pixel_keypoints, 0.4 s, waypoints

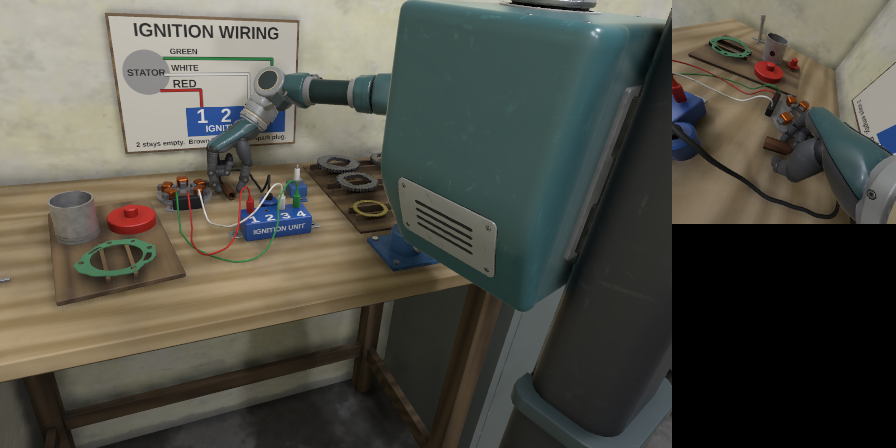R -217 -76 958, -1 97 23, -92 8 -38, 14, tips 15 27 124, 15 69 125, 6 43 74, -10 40 66, -21 39 60. Base. Camera 427, 8 -87 -48

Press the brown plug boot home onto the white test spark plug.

R388355498404442501384446500t500497501i500499500m500500500r500500500l499500500 B500500500
